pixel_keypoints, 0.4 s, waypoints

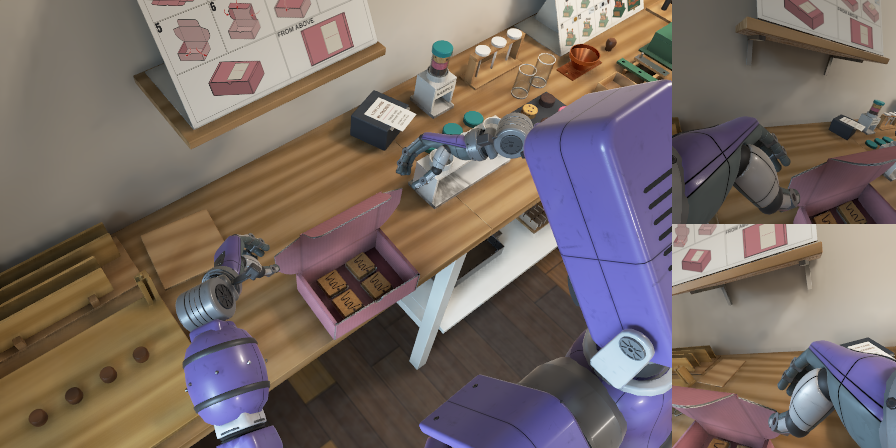R 154 -100 1202, -61 73 32, -56 -68 47, 32, tips 14 24 125, 21 70 126, 4 70 125, -12 71 122. L -129 65 1082, 58 13 81, 50 72 -48, 32, tips 15 -23 125, 21 -70 125, 4 -70 125, -12 -71 122. Base. Camera 1121, 2 -59 -81

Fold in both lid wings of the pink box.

R611360500579438502566417499t500500499i500500500m499501501r500500500 L383539501436556503424530500t500501500i500500500m500501500r500500500 B500500500
